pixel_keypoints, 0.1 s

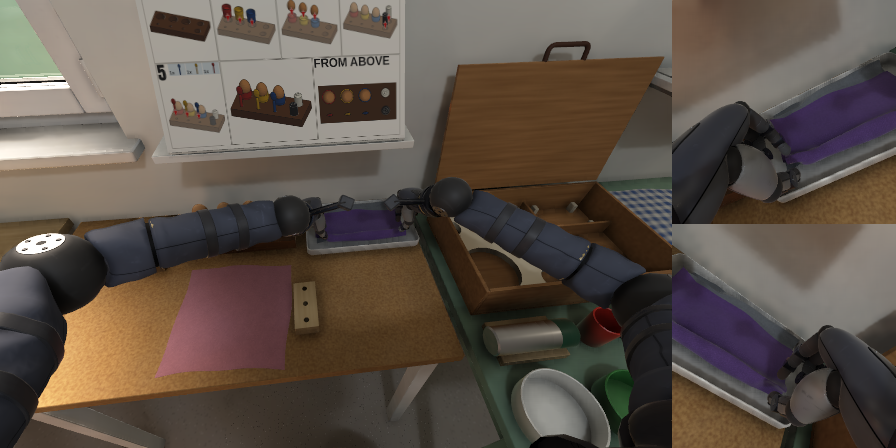R 164 -4 751, -8 64 77, -15 -77 62, 7, tips 15 31 124, 16 62 125, 7 43 74, -10 41 66, -21 39 60. L -31 14 736, 26 58 77, 12 78 -62, 8, tips 15 -30 124, 16 -63 125, 6 -43 74, -10 -40 66, -21 -39 60. Base. Head -12 46. Camera 617, 0 -70 -72

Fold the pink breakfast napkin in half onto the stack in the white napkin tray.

R576445489566504487562489493t500500500i500501500m500500500r500500500l501500500 L471461489486513493486503487t500500500i500500500m500500500r500500500l500500500
